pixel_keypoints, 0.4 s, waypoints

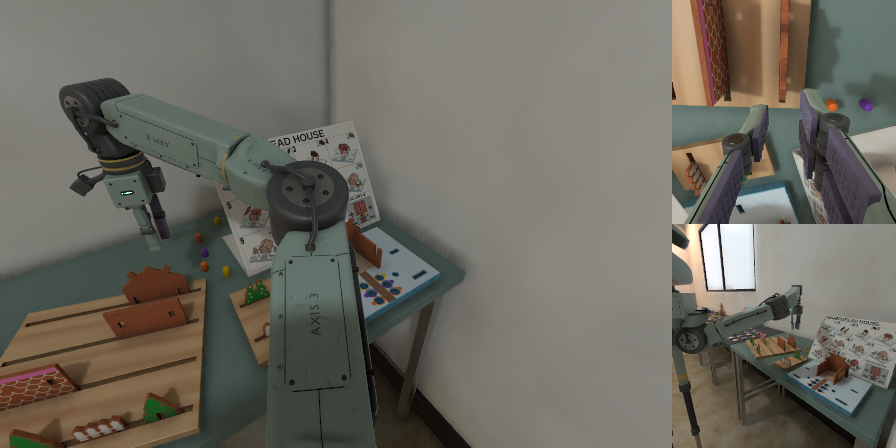R -350 25 598, 0 82 58, -32 -54 78, 25. Base. Camera 540, 0 -82 -57

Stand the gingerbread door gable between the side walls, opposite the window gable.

R280466512302554512307533511 B500500500
